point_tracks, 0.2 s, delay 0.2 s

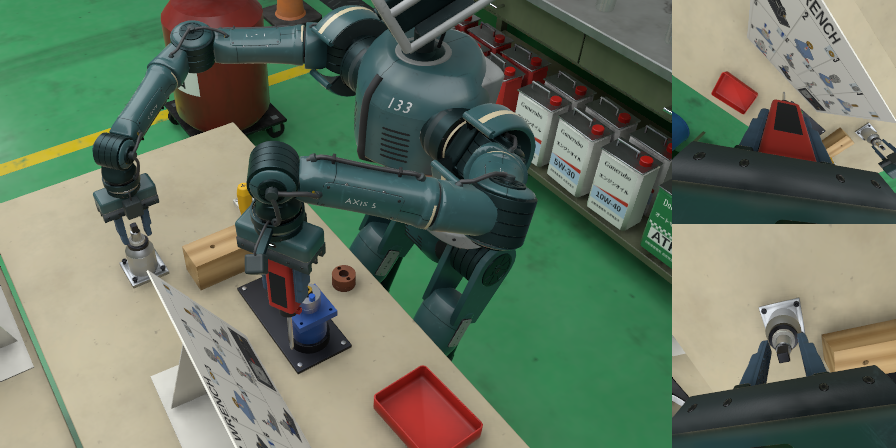R -404 18 1538, 1 73 69, 85 -37 38, 38. L -71 87 1069, 2 72 70, -88 -32 36, 42. Base. Camera 1163, -1 -73 -68
0: (122.9, 187.0, 1.455)
1: (121.1, 237.6, 1.527)
2: (148.2, 226.8, 1.549)
10: (277.9, 224.0, 0.986)
11: (265.6, 277.5, 1.080)
12: (303.3, 292.9, 1.058)
base: (0.000, 0.000, 0.000)

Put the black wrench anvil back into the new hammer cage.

0: (122.9, 187.1, 1.455)
1: (128.5, 234.7, 1.533)
2: (141.0, 229.8, 1.543)
10: (277.8, 223.4, 0.985)
11: (269.9, 278.8, 1.077)
12: (298.5, 290.5, 1.061)
